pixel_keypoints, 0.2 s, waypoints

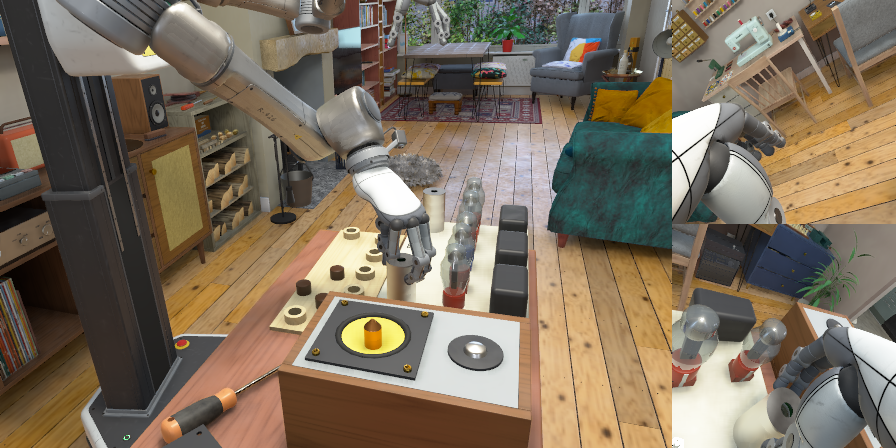R 99 61 750, 4 92 39, 49 32 -81, 46, tips 13 17 134, 26 80 135, 7 80 136, -11 46 61. L 192 -436 1193, 5 91 40, -99 1 10, 104, tips 9 10 133, 25 -112 135, 7 -113 135, -11 -113 131. Camera 488, -5 -91 -40

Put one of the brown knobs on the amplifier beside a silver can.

R565447499551546503580575495t499498500i500505500m500506500r500499506 L580145500553227500606224500
